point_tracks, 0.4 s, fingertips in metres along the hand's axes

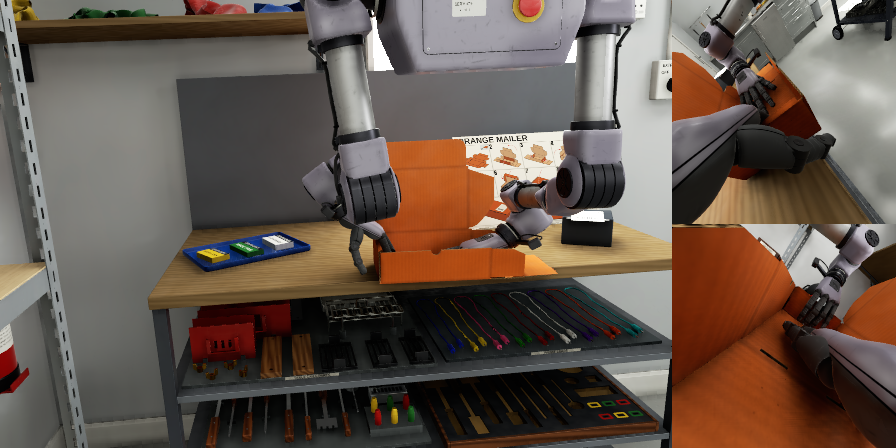R 309 147 1284, -26 95 19, -97 -24 -9, 29, tips 55 104 74, 30 143 98, 5 154 101, -20 144 98, -44 122 85. L 75 100 1261, 1 97 24, -100 2 -3, 38, tips 77 -31 107, 24 -84 125, 5 -84 125, -14 -85 121, -39 -101 104. Base. Camera 1214, -4 -97 -23
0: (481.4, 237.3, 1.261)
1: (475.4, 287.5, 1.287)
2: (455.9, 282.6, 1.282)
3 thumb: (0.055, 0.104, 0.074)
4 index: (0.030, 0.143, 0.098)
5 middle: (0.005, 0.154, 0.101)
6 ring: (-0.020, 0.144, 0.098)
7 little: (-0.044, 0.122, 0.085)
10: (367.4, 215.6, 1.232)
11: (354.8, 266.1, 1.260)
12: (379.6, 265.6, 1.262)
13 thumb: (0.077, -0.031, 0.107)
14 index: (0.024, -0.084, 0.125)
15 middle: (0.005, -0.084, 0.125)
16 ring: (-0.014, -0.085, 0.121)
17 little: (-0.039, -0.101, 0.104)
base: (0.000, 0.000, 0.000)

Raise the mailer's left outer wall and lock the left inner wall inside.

0: (480.5, 242.6, 1.263)
1: (476.9, 292.6, 1.285)
2: (462.9, 290.5, 1.283)
3 thumb: (0.055, 0.105, 0.074)
4 index: (0.029, 0.134, 0.106)
5 middle: (0.005, 0.126, 0.123)
6 ring: (-0.018, 0.128, 0.112)
7 little: (-0.044, 0.122, 0.086)
10: (362.6, 210.9, 1.228)
11: (353.1, 261.8, 1.255)
12: (371.5, 261.4, 1.257)
14 index: (0.024, -0.077, 0.125)
15 middle: (0.005, -0.075, 0.124)
16 ring: (-0.014, -0.082, 0.122)
17 little: (-0.038, -0.097, 0.106)
